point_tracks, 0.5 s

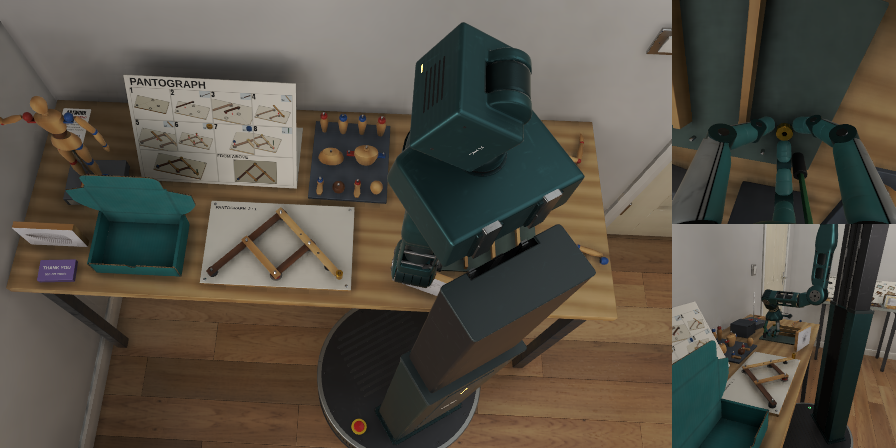R 286 -19 1651, 1 40 92, -95 -30 14, 26, tips 0 -22 153, 18 11 152, -18 10 152. Base. Camera 2328, 0 -40 -92
0: (452.6, 195.4, 1.541)
1: (453.7, 218.2, 1.647)
2: (436.7, 213.1, 1.654)
3: (0.000, -0.022, 0.153)
4: (0.018, 0.011, 0.152)
5: (-0.018, 0.010, 0.152)
base: (0.000, 0.000, 0.000)

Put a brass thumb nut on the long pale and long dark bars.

0: (452.7, 195.3, 1.541)
1: (449.5, 216.8, 1.649)
2: (441.0, 214.2, 1.652)
3: (0.000, -0.012, 0.153)
4: (0.012, 0.007, 0.152)
5: (-0.012, 0.006, 0.153)
